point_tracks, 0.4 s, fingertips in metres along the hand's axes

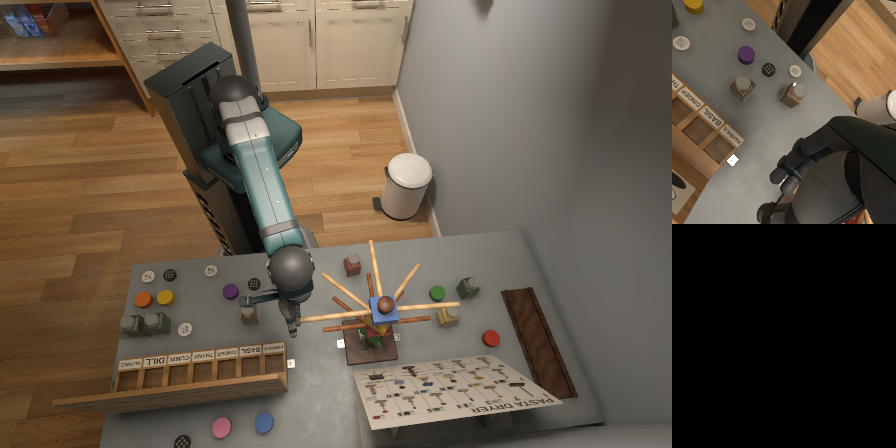R -94 224 790, 5 92 38, -11 -38 92, 20, tips 16 29 124, 22 65 125, 5 64 126. Base. Camera 1115, 3 -51 -86
0: (286.8, 277.8, 0.744)
1: (292.3, 331.0, 0.772)
2: (292.2, 319.4, 0.809)
3 thumb: (0.016, 0.029, 0.124)
4 index: (0.022, 0.065, 0.125)
5 middle: (0.005, 0.064, 0.126)
base: (0.000, 0.000, 0.000)

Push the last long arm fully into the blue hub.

0: (299.0, 275.9, 0.747)
1: (304.0, 329.1, 0.774)
2: (303.3, 317.5, 0.811)
3 thumb: (0.015, 0.029, 0.124)
4 index: (0.022, 0.064, 0.125)
5 middle: (0.004, 0.065, 0.125)
base: (0.000, 0.000, -0.001)
